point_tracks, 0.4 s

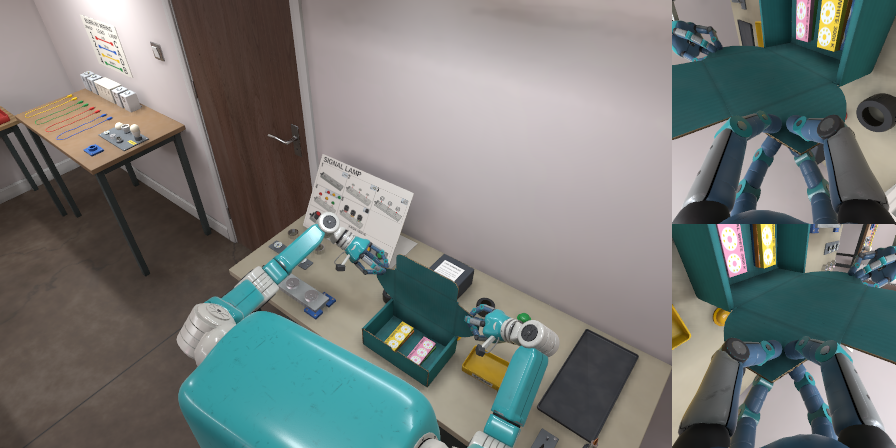R 367 257 1276, -46 -3 89, 19 -98 7, 9, tips 0 -12 122, 10 0 121, 0 11 121, -11 0 121. L 141 135 1434, 79 62 1, -60 77 22, 11, tips 0 13 123, 12 0 122, 0 -12 122, -11 0 122. Base. Camera 1237, -7 -76 -65
0: (505.8, 328.6, 1.169)
1: (470.2, 323.8, 1.275)
2: (472.1, 313.0, 1.277)
3: (0.000, -0.012, 0.122)
4: (0.010, 0.000, 0.121)
5: (0.000, 0.011, 0.121)
6: (-0.011, 0.000, 0.121)
10: (350.3, 243.3, 1.432)
11: (378.3, 271.5, 1.437)
12: (384.7, 263.9, 1.430)
13: (0.000, 0.013, 0.123)
14: (0.012, 0.000, 0.122)
15: (0.000, -0.012, 0.122)
16: (-0.011, 0.000, 0.122)
base: (0.000, 0.000, 0.000)

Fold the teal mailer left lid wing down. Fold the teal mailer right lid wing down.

0: (505.9, 328.6, 1.170)
1: (470.6, 322.1, 1.276)
2: (471.9, 314.7, 1.277)
3: (0.000, -0.002, 0.116)
4: (-0.005, 0.000, 0.112)
5: (0.000, -0.003, 0.112)
6: (0.002, 0.000, 0.113)
10: (350.4, 243.3, 1.432)
11: (379.5, 270.2, 1.436)
12: (383.6, 265.3, 1.432)
13: (0.000, 0.003, 0.119)
14: (-0.001, 0.000, 0.116)
15: (0.000, 0.002, 0.116)
16: (0.002, 0.000, 0.116)
